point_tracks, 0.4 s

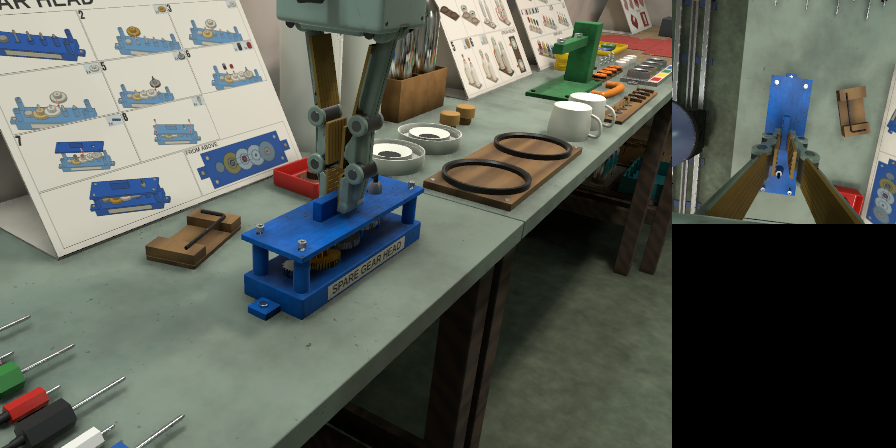R 6 -40 644, -4 91 42, -81 -28 52, 11. Base. Camera 331, 4 -91 -42
0: (346.5, 69.5, 0.593)
1: (353.1, 188.7, 0.636)
2: (328.9, 181.4, 0.652)
base: (0.000, 0.000, 0.000)

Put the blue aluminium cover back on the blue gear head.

0: (346.6, 70.5, 0.594)
1: (357.5, 190.9, 0.633)
2: (325.0, 181.0, 0.655)
